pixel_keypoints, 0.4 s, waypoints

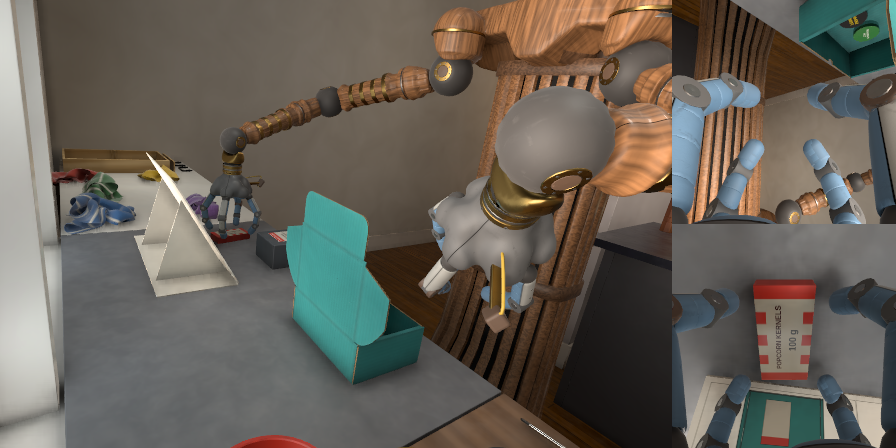R -350 10 1275, -11 95 29, -3 29 -96, 115, tips 0 -67 179, 67 0 179, 0 67 179, -67 0 179. L 190 62 553, 7 45 89, -84 52 -19, 68, tips 0 43 179, 44 0 179, 0 -44 179, -44 0 179. Base. Camera 1323, 11 -95 -29

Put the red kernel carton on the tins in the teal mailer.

R395460506400503509387523502t500500500i500500500m500500500 L654509500606589499654538501t500499500i499500500m500500500r500500500
